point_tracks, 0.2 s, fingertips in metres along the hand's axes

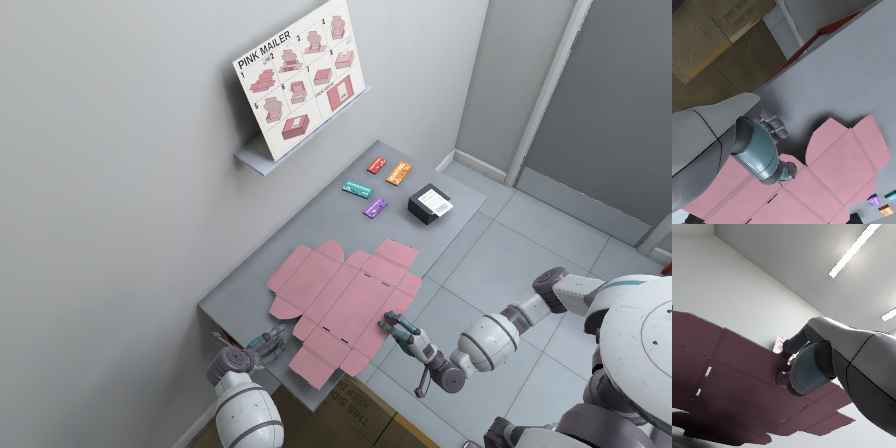R 154 298 1292, -76 -51 41, -5 -59 -81, 0, tips 23 48 152, 39 63 154, 6 67 155. L -178 354 1352, 65 -45 61, 13 -73 -67, 48, tips 21 -24 153, 30 -93 154, 6 -93 154. Base. Camera 2212, -5 -59 -81
0: (418.8, 345.9, 1.242)
1: (385.5, 322.5, 1.300)
2: (385.9, 319.9, 1.284)
3 thumb: (0.023, 0.048, 0.152)
4 index: (0.039, 0.063, 0.154)
5 middle: (0.006, 0.067, 0.155)
10: (249.9, 358.9, 1.278)
11: (279.4, 328.3, 1.329)
12: (278.5, 340.2, 1.375)
13 thumb: (0.021, -0.024, 0.153)
14 index: (0.030, -0.093, 0.154)
15 middle: (0.006, -0.093, 0.154)
base: (0.000, 0.000, 0.000)

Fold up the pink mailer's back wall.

0: (419.0, 345.8, 1.242)
1: (385.6, 322.4, 1.300)
2: (385.9, 319.7, 1.284)
3 thumb: (0.026, 0.073, 0.142)
4 index: (0.029, 0.046, 0.145)
5 middle: (0.007, 0.055, 0.149)
10: (258.6, 354.2, 1.298)
11: (286.0, 323.4, 1.348)
12: (287.3, 334.9, 1.388)
13 thumb: (0.021, -0.028, 0.153)
14 index: (0.030, -0.089, 0.154)
15 middle: (0.006, -0.088, 0.154)
